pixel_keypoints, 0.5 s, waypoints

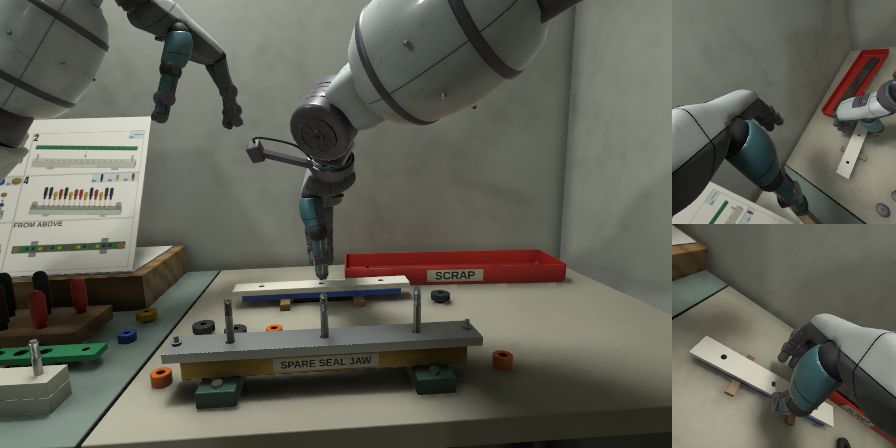R -25 60 661, 4 98 20, -5 -19 98, 53, tips 21 22 153, 33 94 154, 9 95 154. L -219 -176 639, 3 98 17, -53 16 -83, 119, tips 21 14 152, 30 -130 154, 6 -130 154. Base. Camera 242, -3 -98 -17

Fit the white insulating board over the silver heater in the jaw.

R482478509486593513485573505t500500500i500500500m500500500 L357218500 B500500500
